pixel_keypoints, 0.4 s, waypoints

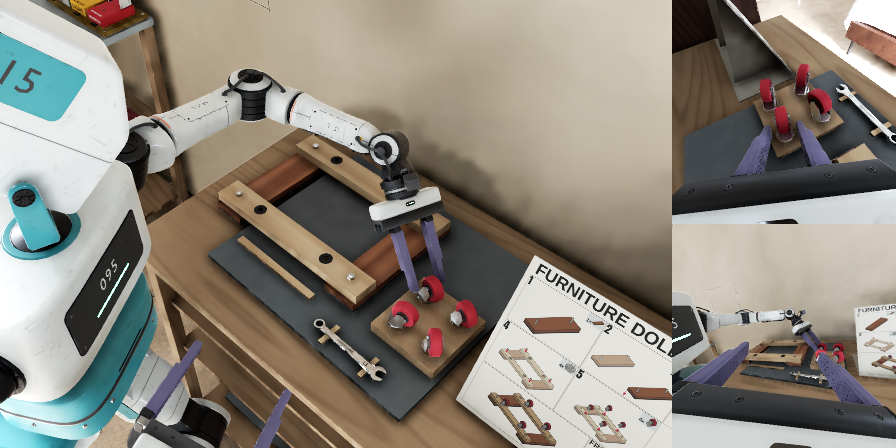R -134 209 932, 36 -62 69, 88 47 -3, 128. L 171 106 1280, 28 95 11, -91 30 -30, 46. Base. Camera 1076, 1 -69 -73

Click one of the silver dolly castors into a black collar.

R358836500 L574502503576601503605584503 B500500500
